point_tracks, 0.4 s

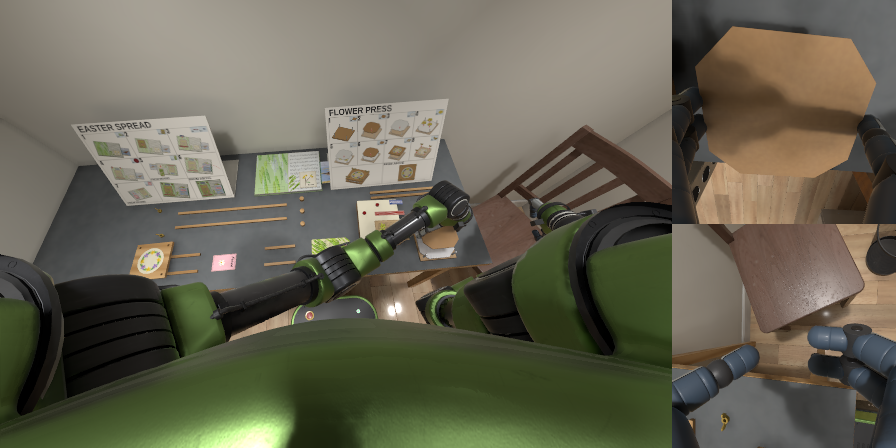R 624 -1 701, 39 11 91, 21 96 -21, 34, tips 0 -26 130, 12 25 130, -12 24 130. L 355 23 774, 1 41 91, 100 -9 3, 121, tips 0 69 146, 12 -69 147, -12 -69 147. Base. Camera 781, 0 -41 -91
0: (553.3, 217.7, 0.592)
1: (530.9, 214.6, 0.707)
2: (537.7, 231.1, 0.696)
3: (0.000, -0.026, 0.130)
4: (0.012, 0.025, 0.130)
5: (-0.012, 0.024, 0.130)
10: (454.3, 214.0, 0.665)
11: (457.5, 227.7, 0.777)
12: (417.7, 231.4, 0.772)
13: (0.000, 0.069, 0.146)
14: (0.012, -0.069, 0.147)
15: (-0.012, -0.069, 0.147)
base: (0.000, 0.000, 0.000)

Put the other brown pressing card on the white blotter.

0: (553.1, 217.6, 0.592)
1: (530.9, 214.6, 0.707)
2: (537.6, 231.0, 0.696)
4: (0.012, 0.024, 0.130)
5: (-0.012, 0.025, 0.130)
10: (454.8, 221.9, 0.667)
11: (455.8, 234.7, 0.778)
12: (420.3, 238.1, 0.774)
13: (0.000, 0.062, 0.148)
14: (0.012, -0.063, 0.149)
15: (-0.012, -0.062, 0.149)
